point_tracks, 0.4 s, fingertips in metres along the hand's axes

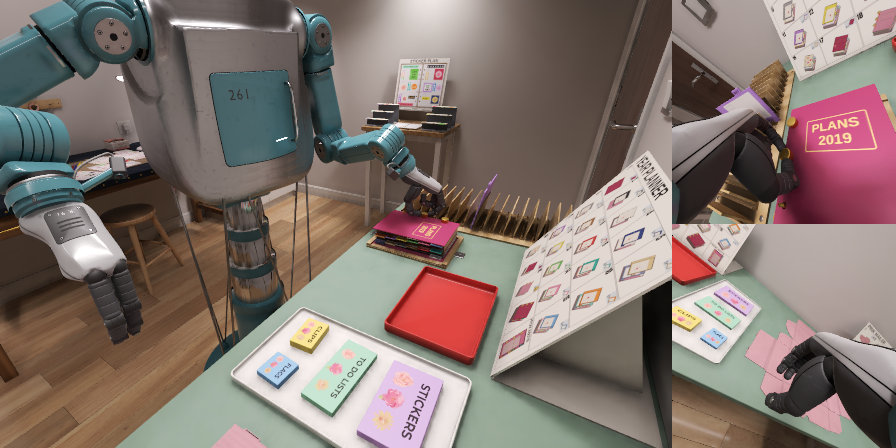R -253 109 393, 2 90 44, 72 29 -63, 33, tips 15 23 124, 21 71 125, 4 71 125. L 230 -18 880, 2 90 44, -100 5 -5, 5, tips 17 -32 106, 19 -60 108, 6 -45 63. Base. Camera 427, -2 -90 -44
0: (83.0, 223.7, 0.340)
1: (111.8, 305.8, 0.409)
2: (126.5, 326.8, 0.376)
3 thumb: (0.015, 0.023, 0.124)
4 index: (0.021, 0.071, 0.125)
5 middle: (0.004, 0.071, 0.125)
10: (427.2, 172.0, 0.827)
11: (418.0, 216.5, 0.879)
12: (427.6, 216.0, 0.880)
13 thumb: (0.017, -0.032, 0.106)
14 index: (0.019, -0.060, 0.108)
15 middle: (0.006, -0.045, 0.063)
base: (0.000, 0.000, 0.000)

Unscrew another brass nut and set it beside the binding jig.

0: (83.2, 223.9, 0.340)
1: (112.0, 305.9, 0.409)
2: (126.8, 327.0, 0.376)
3 thumb: (0.015, 0.022, 0.124)
5 middle: (0.004, 0.072, 0.126)
10: (428.7, 172.5, 0.824)
11: (418.2, 215.2, 0.886)
12: (429.7, 218.3, 0.868)
13 thumb: (0.017, -0.027, 0.107)
14 index: (0.019, -0.065, 0.108)
